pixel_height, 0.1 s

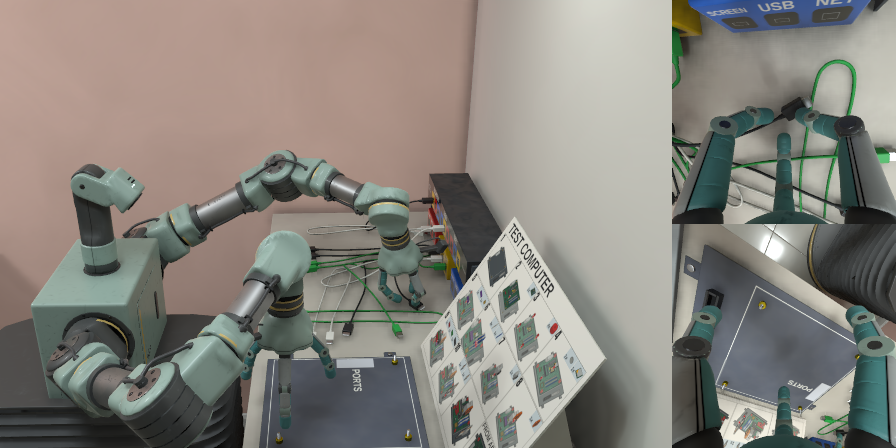R -82 722 958, 0 100 0, -2 0 100, 142, tips 0 -82 147, 71 41 147, -71 41 147. L 155 778 1356, 22 95 20, 52 6 -85, 29, tips 0 23 146, 19 -11 146, -19 -11 146. Base. Camera 805, 0 41 91, 100 0 0

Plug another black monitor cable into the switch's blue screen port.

R287386083 L413298018463495498501t500501501i499500500m500500500 B500500500
